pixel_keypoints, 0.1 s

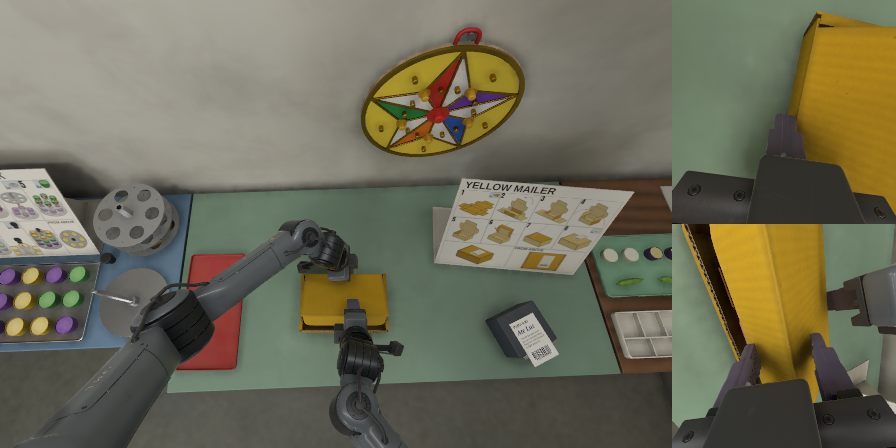R 42 229 812, 0 -15 99, 1 -99 -15, 55. L 33 132 919, 26 35 90, 0 93 -36, 0. Base. Head 0 69. Camera 978, 0 -36 -93

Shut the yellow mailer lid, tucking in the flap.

R519670504515653503516615504 L500552500511576498511561502 B500500500 E501500
